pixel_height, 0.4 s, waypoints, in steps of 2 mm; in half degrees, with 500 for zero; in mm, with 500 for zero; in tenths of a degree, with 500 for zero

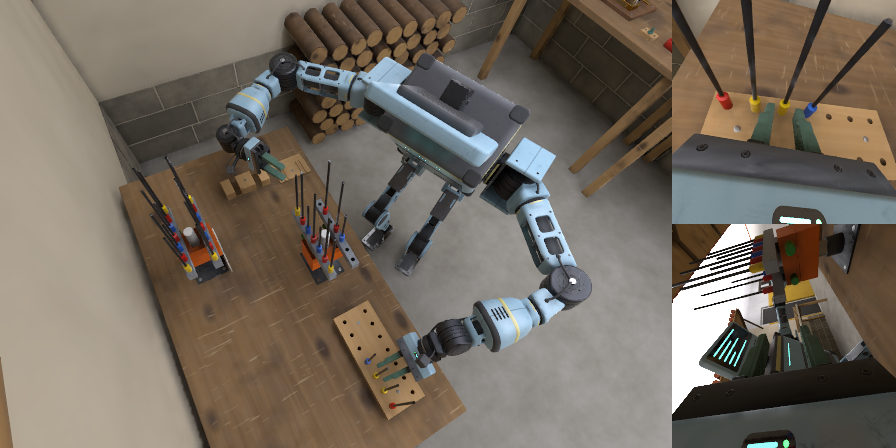R -105 938 670, 82 0 -57, 0 100 0, 44. L 205 1054 114, -75 57 -33, -40 0 92, 27. Base. Camera 1876, 6 88 47, 100 -7 0

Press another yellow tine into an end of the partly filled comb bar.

R280171469 L375374403 B500500500
